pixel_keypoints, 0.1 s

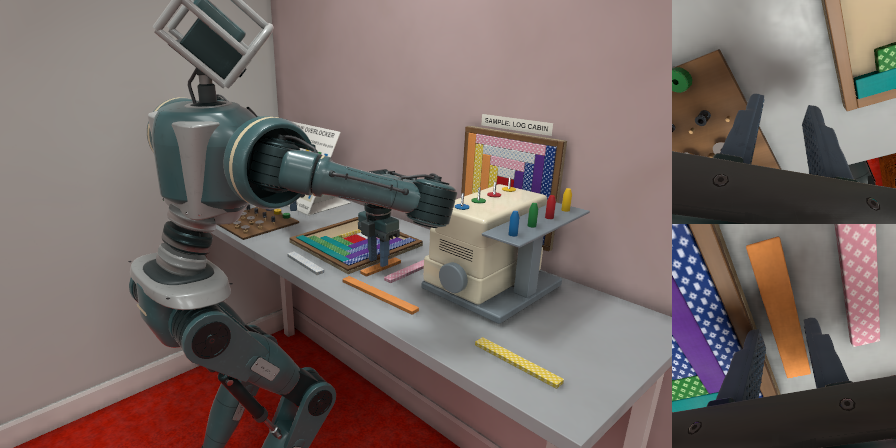R 112 91 1351, 4 93 37, 60 27 -76, 34. L -131 -60 1584, 3 93 36, 10 36 -93, 34. Base. Camera 610, -3 -93 -36

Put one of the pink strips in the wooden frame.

R540488500533545501549557497 L454413500 B500500500
